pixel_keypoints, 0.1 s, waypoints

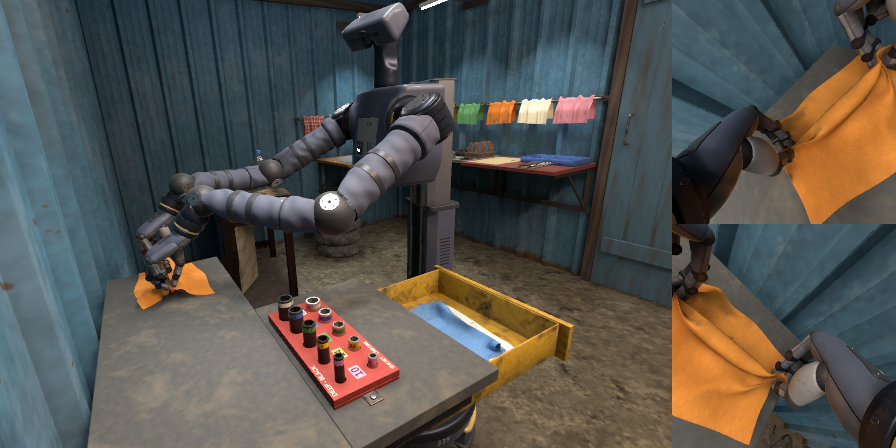R -507 101 1010, 4 96 28, -76 21 -61, 0, tips 16 29 123, 24 44 123, 5 42 123, -10 42 56, -22 41 51. L -402 142 859, 5 96 29, 94 -14 30, 0, tips 17 -40 123, 24 -54 125, 6 -55 124, -10 -43 56, -22 -42 51. Base. Camera 1207, -5 -95 -29

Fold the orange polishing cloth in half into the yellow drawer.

R313490499326549499318552499t500516495i496493497m500495498r501500500l500500500 L326515500338584499329586499t501483493i498510496m499506497r500500500l500500500 B500500500
